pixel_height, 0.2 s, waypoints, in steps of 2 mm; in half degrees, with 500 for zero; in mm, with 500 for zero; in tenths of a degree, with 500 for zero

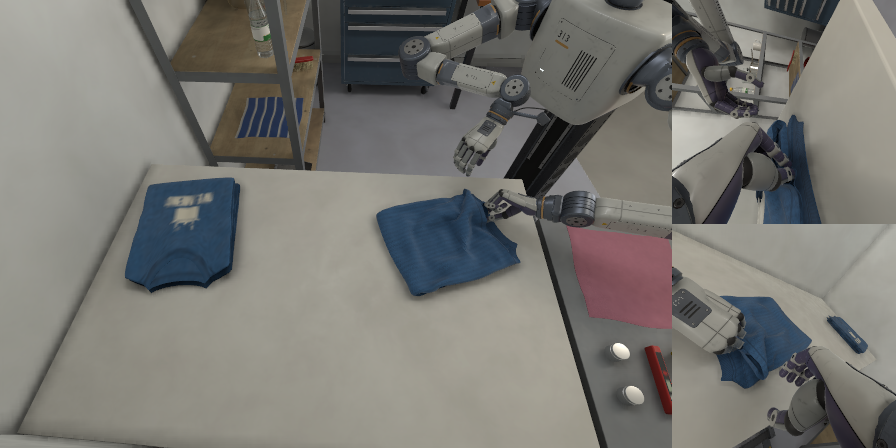R 391 753 679, -3 99 -12, -76 -10 -65, 47, tips 15 16 124, 21 78 126, 4 78 125, -12 78 121, -28 80 109. L 415 816 543, -67 73 -15, 43 21 -88, 0, tips 15 -38 126, 17 -52 126, 6 -45 63, -10 -43 56, -22 -42 51. Base. Camera 1641, -2 84 54, 100 2 0

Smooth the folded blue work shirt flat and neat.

R473166444500500500499t500500501m500500500l501500500 L484216412500500500501t501492497i501505498m500501504r500502502l500501501
